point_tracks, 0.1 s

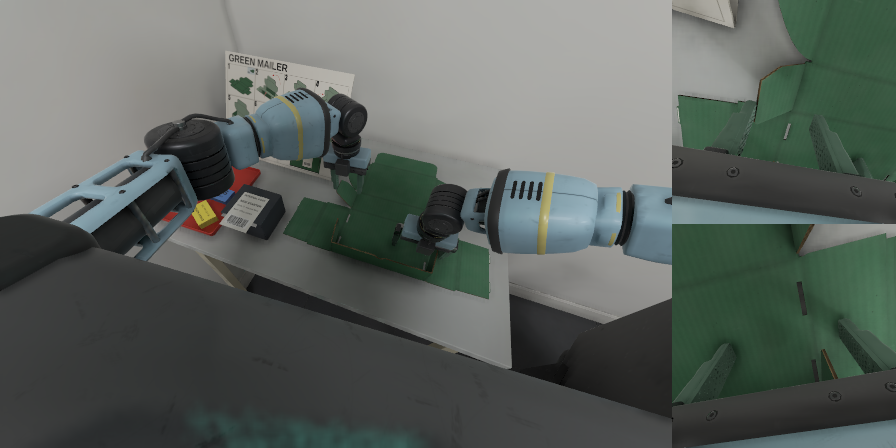R 213 62 625, 6 42 90, 94 28 -19, 110. L 33 -105 679, 6 60 80, 94 23 -25, 58. Base. Head 16 55. Camera 562, 0 -58 -82
0: (430.6, 228.1, 0.517)
1: (392.2, 239.5, 0.638)
2: (442.7, 254.3, 0.613)
10: (345.7, 149.6, 0.583)
11: (360.1, 188.3, 0.669)
12: (333.7, 182.9, 0.689)
base: (0.000, 0.000, 0.000)
head: (0.280, 0.959)

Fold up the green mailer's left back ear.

0: (425.9, 233.0, 0.534)
1: (390.2, 244.4, 0.655)
2: (439.6, 258.3, 0.628)
10: (359.2, 150.3, 0.573)
11: (372.7, 189.6, 0.658)
12: (346.2, 184.5, 0.678)
